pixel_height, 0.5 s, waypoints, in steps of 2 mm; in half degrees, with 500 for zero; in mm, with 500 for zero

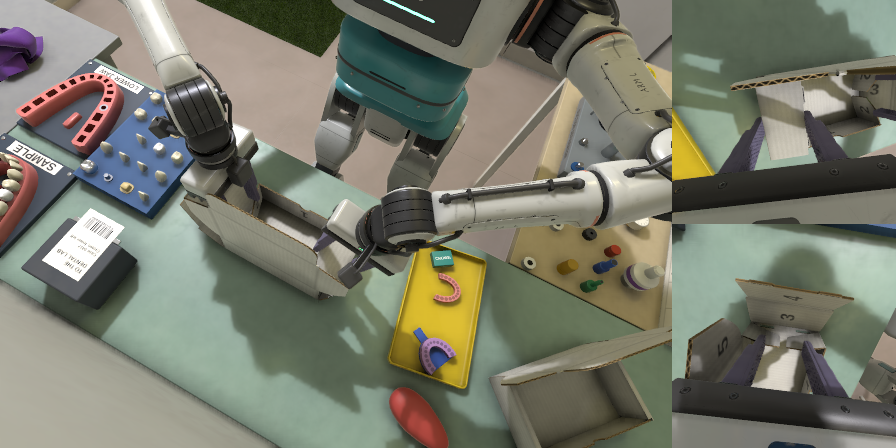R -119 650 314, 10 99 -7, 47 1 88, 59. L 59 646 223, -25 96 13, -84 -29 45, 61. Camera 1541, 8 91 40, 100 -9 0

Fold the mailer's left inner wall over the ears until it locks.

R243209439501500500501 L334256444501500500515
